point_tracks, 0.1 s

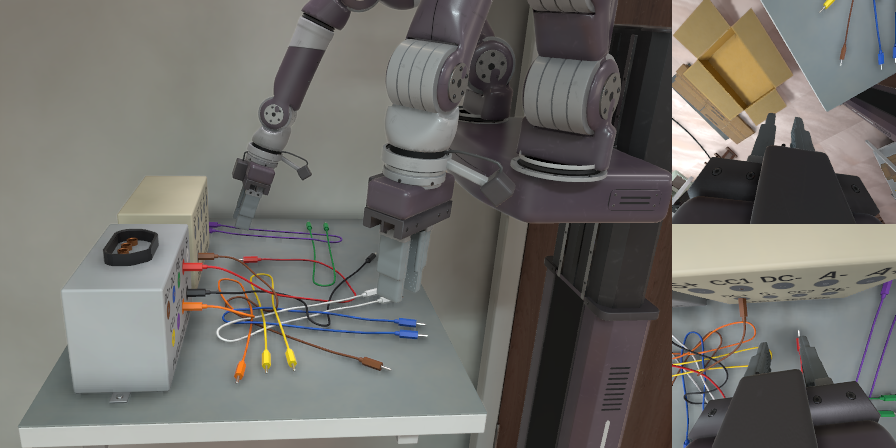R -189 -11 1219, -35 90 26, -22 -35 91, 42. L 70 65 666, -8 92 38, 64 -24 73, 25. Base. Camera 524, 4 -94 -34
0: (260.0, 162.3, 1.188)
1: (242.4, 222.9, 1.191)
2: (240.0, 212.4, 1.247)
10: (412.3, 178.3, 0.621)
11: (409.7, 275.8, 0.683)
12: (386.6, 288.5, 0.650)
base: (0.000, 0.000, 0.000)

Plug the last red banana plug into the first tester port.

0: (264.7, 173.5, 1.221)
1: (249.1, 232.9, 1.223)
2: (245.4, 222.3, 1.279)
10: (414.0, 177.5, 0.621)
11: (411.1, 275.1, 0.682)
12: (388.1, 287.8, 0.650)
